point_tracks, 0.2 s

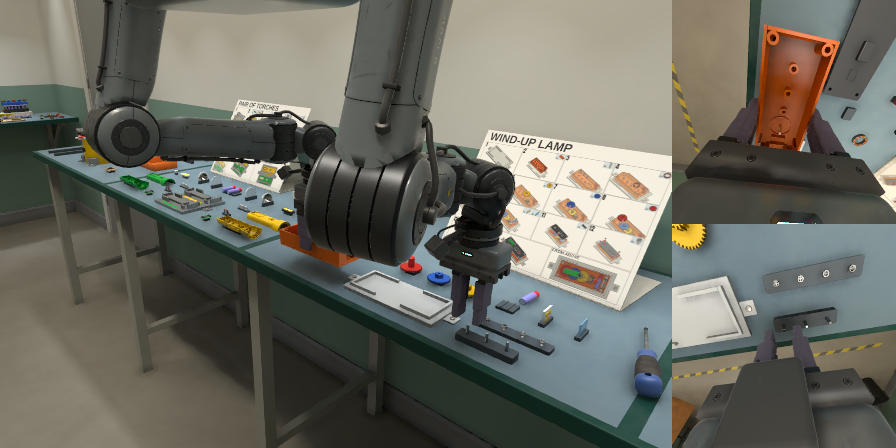R 213 140 775, 0 94 33, 71 24 -66, 26. L -36 31 1021, 0 94 34, 69 -24 68, 65. Base. Camera 1245, 0 -94 -34
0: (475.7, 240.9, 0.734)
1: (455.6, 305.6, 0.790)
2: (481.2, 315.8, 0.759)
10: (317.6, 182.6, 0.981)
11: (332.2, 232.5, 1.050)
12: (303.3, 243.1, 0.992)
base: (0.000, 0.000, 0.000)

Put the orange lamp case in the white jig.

0: (476.0, 240.9, 0.734)
1: (455.8, 305.5, 0.790)
2: (481.4, 315.7, 0.759)
10: (334.4, 183.3, 0.953)
11: (346.5, 235.3, 1.018)
12: (321.5, 244.8, 0.968)
